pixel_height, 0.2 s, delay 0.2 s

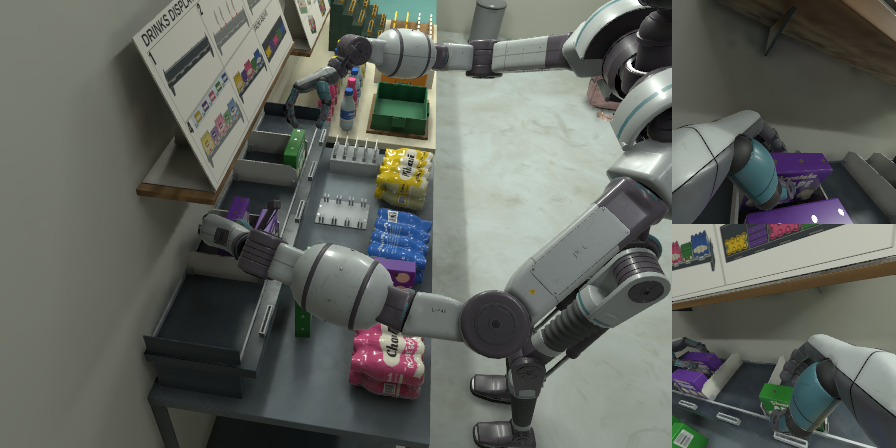R -43 790 1317, -5 74 -67, -99 3 10, 50, tips 21 23 153, 30 94 154, 6 93 154. L -203 848 924, 6 63 77, 99 8 -14, 32, tips 20 -31 153, 29 -83 154, 5 -83 154. Base. Camera 1089, 3 67 74, 100 -5 0

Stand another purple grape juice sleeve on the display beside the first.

R306120299500500500499t500500500i500500500m500501500 L229233216498500491485t504464487i500522492m501514495 B500500500
